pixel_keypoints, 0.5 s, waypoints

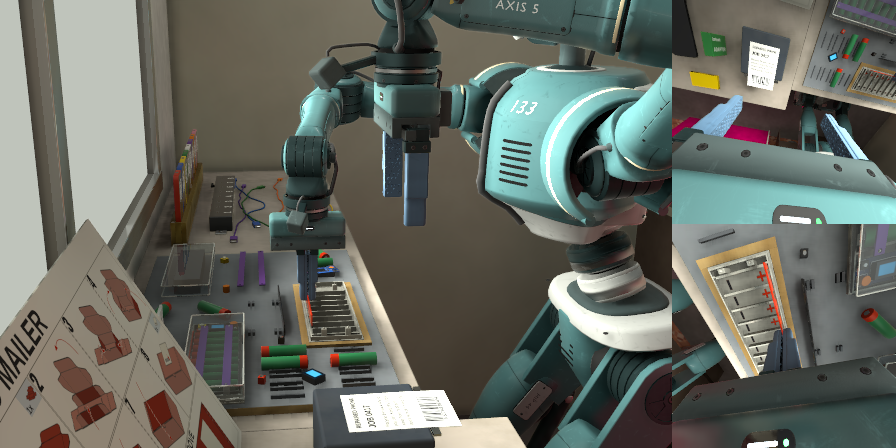R -44 103 1208, 0 96 27, -99 3 -11, 1. L 70 -26 826, 0 96 27, -11 -27 96, 110. Base. Camera 485, 0 -96 -27

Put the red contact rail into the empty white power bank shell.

R470496502476607502466608503 L568288500
